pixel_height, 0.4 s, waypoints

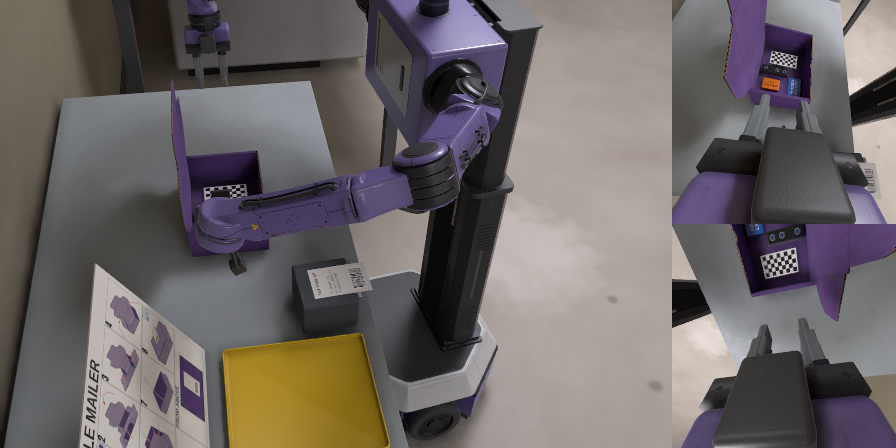R -253 902 1420, 6 98 -20, -99 2 -16, 40. L -190 945 1043, -12 57 81, 99 -2 16, 40. Base. Camera 1147, 2 68 73, 100 -2 0

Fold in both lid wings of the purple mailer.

R176089231500500499500 L181213193500500499500 B500500500
